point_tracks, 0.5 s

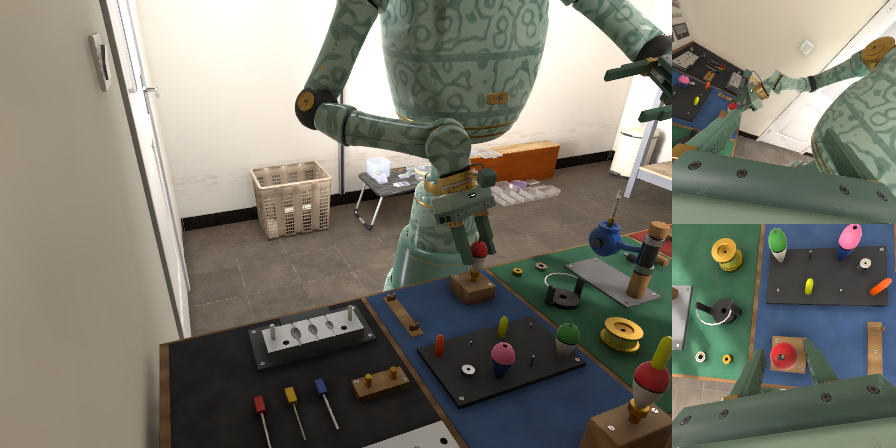R 261 53 799, 30 95 5, -82 28 -50, 50. L 527 -233 782, -98 21 7, -12 -79 60, 110. Base. Camera 1337, -1 -89 -47
0: (459.0, 189.5, 0.793)
1: (489.5, 246.2, 0.816)
2: (464.7, 258.2, 0.781)
10: (697.6, 77.7, 0.774)
11: (610.2, 72.3, 0.822)
12: (648.6, 116.3, 0.743)
base: (0.000, 0.000, 0.000)

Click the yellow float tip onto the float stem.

0: (458.1, 180.7, 0.787)
1: (488.8, 238.1, 0.811)
2: (463.8, 249.8, 0.777)
10: (697.6, 77.7, 0.774)
11: (610.1, 72.3, 0.822)
12: (648.6, 116.3, 0.743)
